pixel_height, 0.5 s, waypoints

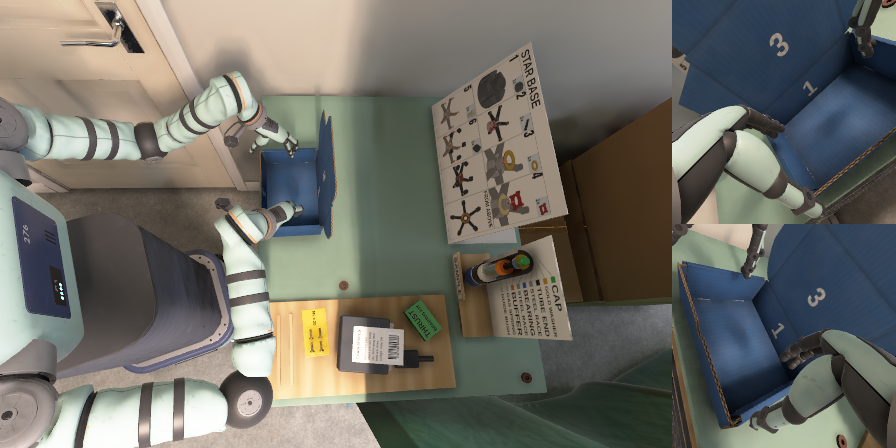R -79 834 246, -10 99 5, 82 5 57, 64, tips 12 1 105, 18 77 105, 3 78 105. L -103 826 418, -18 98 -11, -98 -19 -5, 81, tips 13 10 103, 18 -88 105, 4 -89 105. Base. Camera 930, 6 96 27, 100 -7 0

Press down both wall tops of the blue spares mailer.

R279227096499500500499t500500500i500500500m500500500 L272146105500500500500t500500500i500499500m500500500 B500500500
